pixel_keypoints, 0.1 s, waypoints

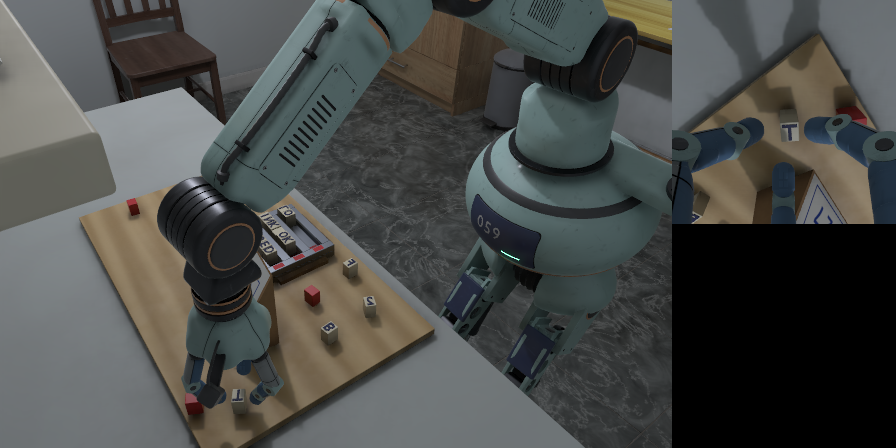R -118 195 659, -1 77 64, -85 -34 40, 35, tips 0 -25 146, 22 13 147, -22 12 147. Base. Camera 1429, 0 -78 -62

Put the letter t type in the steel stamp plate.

R393637503425740511386728491t500500500i501500500m500500500 B500500500
